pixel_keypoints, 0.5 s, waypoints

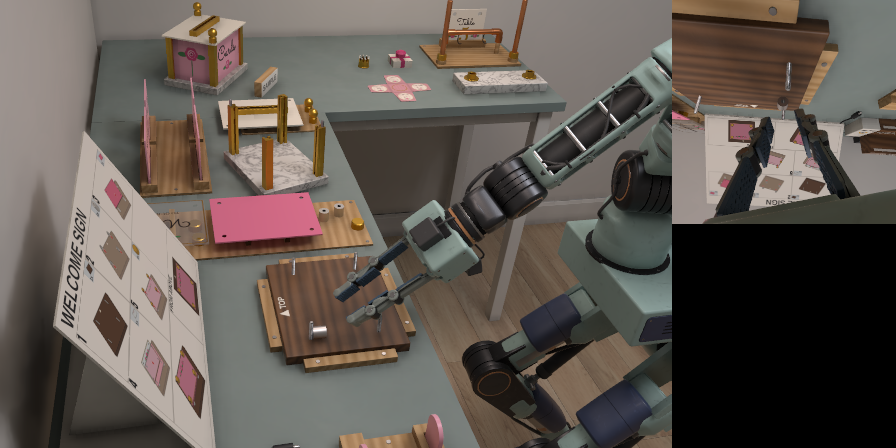R 29 114 1034, -79 58 19, 40 72 -56, 34. Base. Camera 761, 6 -82 -57

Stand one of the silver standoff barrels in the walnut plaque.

R588555502517602510524638498 B500500500
